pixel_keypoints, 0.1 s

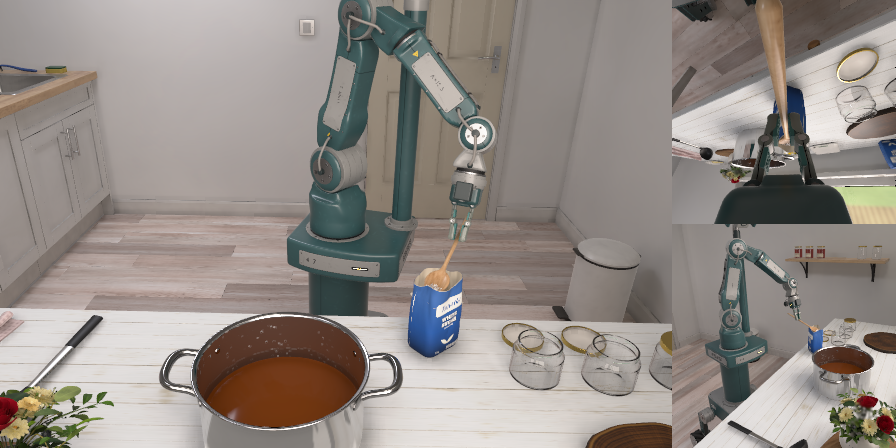R 246 22 1090, -17 98 10, 90 20 -38, 9. Base. Camera 647, 1 -91 -42

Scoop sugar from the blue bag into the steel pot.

R634430523616514505625517508 B500500500
